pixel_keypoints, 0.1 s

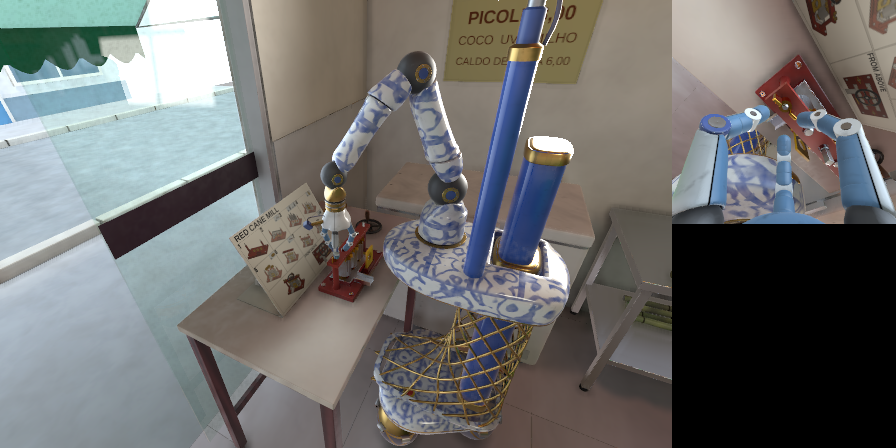R 5 79 1000, 4 85 53, 10 -53 84, 36, tips 0 -28 147, 16 16 145, -23 13 146. Base. Camera 772, -4 -85 -53

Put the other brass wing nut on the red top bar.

R499487500500545496501527504t500500500i507497502m500500500 B500500500
